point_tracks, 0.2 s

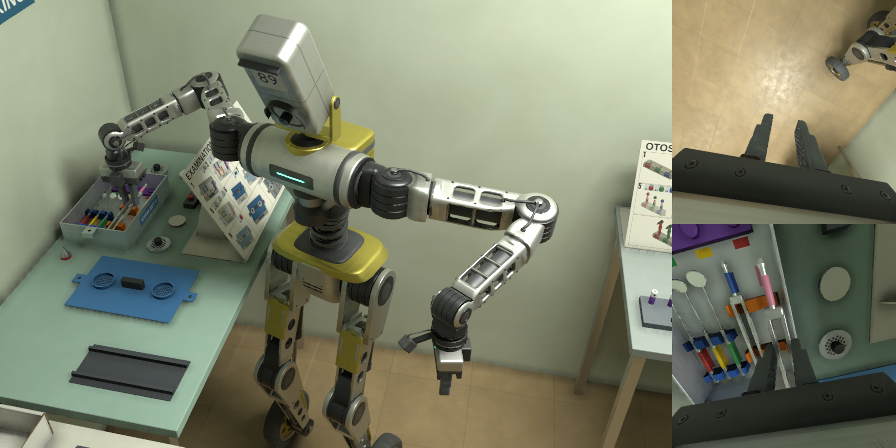R -581 -66 2053, 7 80 60, 97 8 -23, 20. L 219 322 1478, 1 80 60, 1 -60 80, 29. Base. Camera 2105, -1 -79 -61
0: (119.4, 163.9, 1.982)
1: (123.7, 199.3, 2.058)
2: (136.4, 200.3, 2.049)
10: (447.1, 339.8, 1.406)
11: (441.1, 371.8, 1.498)
12: (443.7, 390.6, 1.458)
base: (0.000, 0.000, 0.000)

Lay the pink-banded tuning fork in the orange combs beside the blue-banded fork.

0: (121.0, 168.7, 2.018)
1: (128.5, 203.6, 2.091)
2: (134.8, 204.1, 2.087)
10: (446.9, 339.9, 1.406)
11: (441.1, 371.9, 1.498)
12: (443.7, 390.7, 1.458)
